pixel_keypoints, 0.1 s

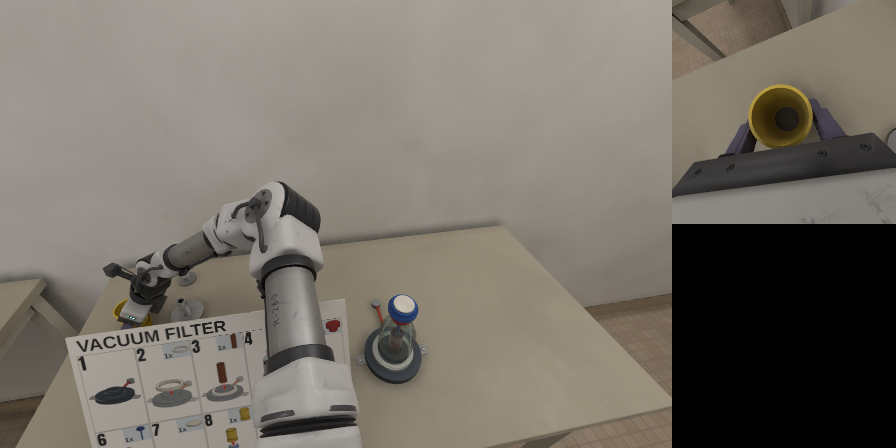R -502 233 724, -59 64 50, -2 -63 78, 66. Base. Camera 667, 0 -78 -62

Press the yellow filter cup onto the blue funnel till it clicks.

R310601500291656514304623487 B500500500
